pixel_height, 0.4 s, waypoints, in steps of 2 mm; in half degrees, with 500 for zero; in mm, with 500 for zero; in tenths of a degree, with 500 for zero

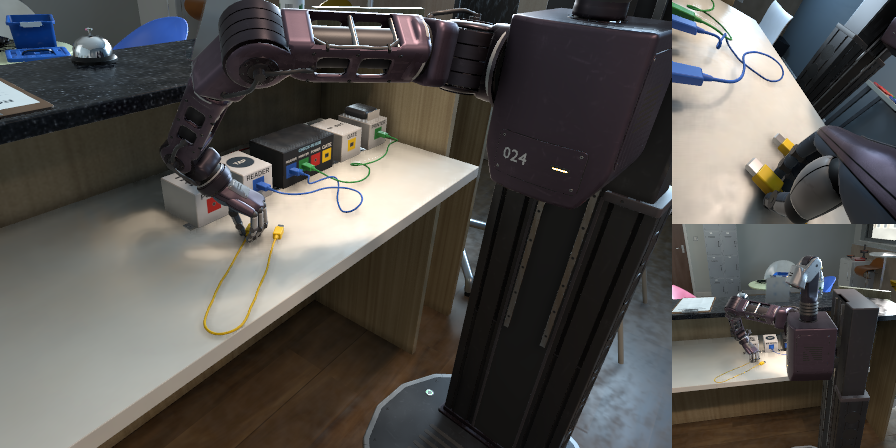R -144 494 802, 0 100 9, 100 0 2, 8, tips 13 26 105, 17 50 105, 4 44 105, -10 41 103, -24 42 92. Base. Camera 1257, 2 51 86, 100 -4 0

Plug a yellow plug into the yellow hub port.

R249228383500500500492t502523491i499487495m500493497r500499500l500499500 B500500500
